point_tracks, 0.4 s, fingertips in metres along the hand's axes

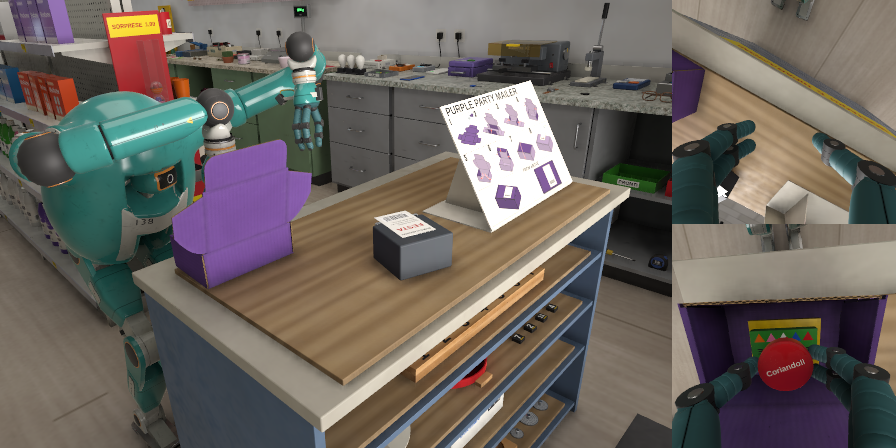R -218 -4 1057, 4 91 40, 74 -30 61, 51, tips 0 -34 145, 12 34 146, -12 35 146. L -61 -208 1307, 12 97 21, 37 -24 90, 62, tips 0 40 146, 12 -39 147, -12 -39 147. Base. Camera 513, -5 -91 -41
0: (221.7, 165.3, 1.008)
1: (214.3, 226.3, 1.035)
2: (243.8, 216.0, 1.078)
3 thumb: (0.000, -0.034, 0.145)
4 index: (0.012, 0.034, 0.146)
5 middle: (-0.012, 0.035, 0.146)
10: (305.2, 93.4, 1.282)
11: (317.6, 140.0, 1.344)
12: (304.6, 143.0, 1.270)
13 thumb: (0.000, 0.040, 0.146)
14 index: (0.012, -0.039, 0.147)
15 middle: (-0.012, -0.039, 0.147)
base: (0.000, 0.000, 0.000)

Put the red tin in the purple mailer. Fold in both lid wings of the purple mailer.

0: (224.4, 182.4, 1.023)
1: (217.3, 242.0, 1.050)
2: (245.7, 231.5, 1.092)
3 thumb: (0.000, -0.035, 0.145)
4 index: (0.012, 0.035, 0.146)
5 middle: (-0.012, 0.036, 0.146)
10: (305.2, 93.3, 1.282)
11: (317.6, 139.9, 1.344)
12: (304.5, 143.0, 1.270)
